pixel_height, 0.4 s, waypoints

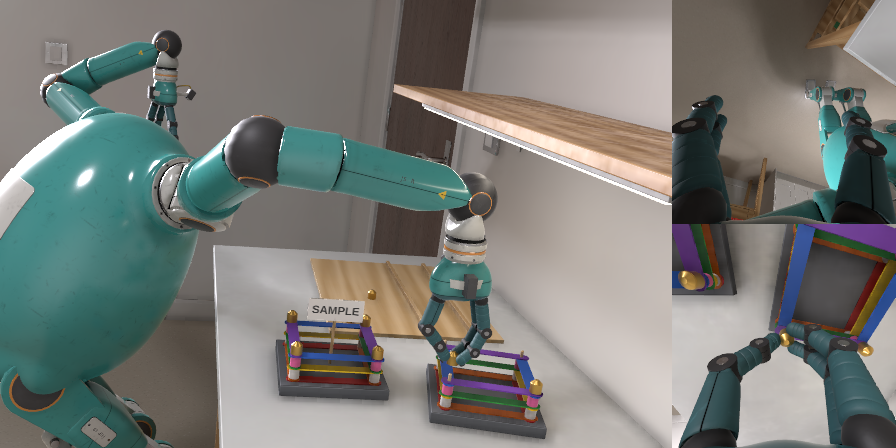R 220 431 990, 4 100 1, 98 -4 17, 6, tips 0 -12 144, 12 11 146, -12 11 146. L -410 301 1836, 0 100 -1, 57 -1 -82, 126, tips 0 75 145, 12 -74 147, -12 -74 147. Base. Camera 537, 3 25 97, 99 -11 0

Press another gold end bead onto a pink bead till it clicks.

R454361101499500500494t500518491i500485494m500485494 L162138236 B500500500
